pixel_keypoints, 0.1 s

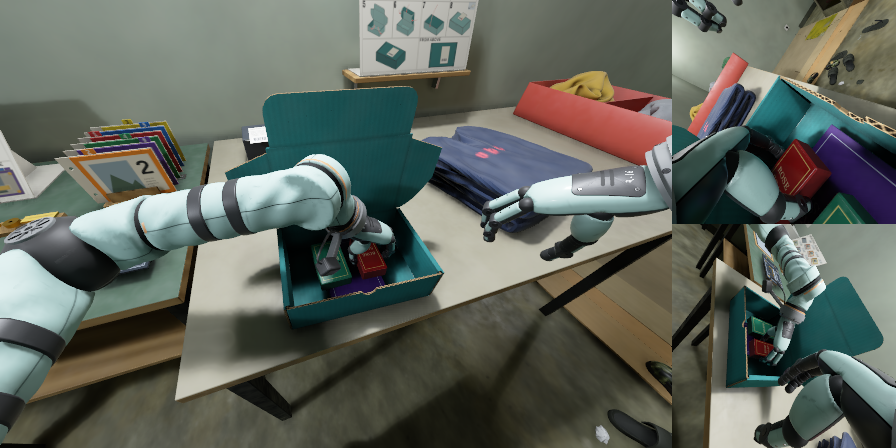R 223 23 272, 8 60 80, -84 -39 38, 48, tips 12 9 105, 18 69 105, 4 69 105. L 62 62 423, -5 61 79, -97 17 -19, 39, tips 14 -12 105, 18 -64 105, 3 -64 105. Base. Head -2 24. Camera 1175, 1 -71 -70

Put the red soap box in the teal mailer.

R768405499717545496649508502t500500500i500500500 L545488499520551502543544496t500501500i500501500m500501500
